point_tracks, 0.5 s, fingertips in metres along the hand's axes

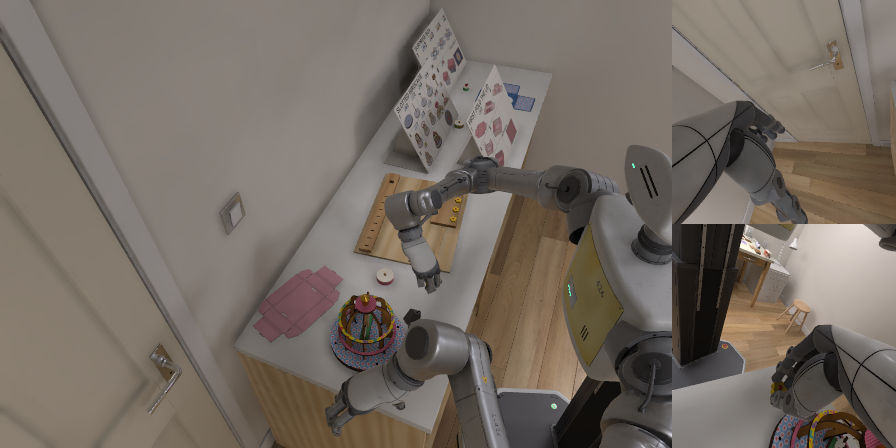R 256 162 1353, 19 69 70, 29 64 -71, 9, tips 16 35 134, 26 60 135, 6 60 135, -11 47 60. L 57 339 909, 7 68 73, 97 -21 10, 104, tips 9 10 133, 25 -112 135, 6 -113 135, -11 -113 131. Base. Camera 1310, -7 -68 -73
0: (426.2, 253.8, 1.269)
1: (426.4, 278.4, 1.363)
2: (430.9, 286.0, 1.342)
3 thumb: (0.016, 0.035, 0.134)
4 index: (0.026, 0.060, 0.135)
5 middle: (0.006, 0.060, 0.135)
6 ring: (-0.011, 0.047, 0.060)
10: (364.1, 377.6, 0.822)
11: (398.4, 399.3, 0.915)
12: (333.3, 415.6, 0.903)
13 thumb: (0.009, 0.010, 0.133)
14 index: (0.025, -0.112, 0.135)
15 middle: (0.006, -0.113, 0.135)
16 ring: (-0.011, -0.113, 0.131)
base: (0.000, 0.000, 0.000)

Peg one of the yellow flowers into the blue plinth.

0: (402.3, 276.3, 1.208)
1: (403.9, 300.5, 1.302)
2: (409.4, 305.0, 1.290)
3 thumb: (0.018, 0.058, 0.125)
4 index: (0.024, 0.049, 0.130)
5 middle: (0.006, 0.047, 0.128)
10: (364.0, 378.1, 0.821)
11: (398.4, 399.6, 0.914)
12: (333.3, 416.0, 0.903)
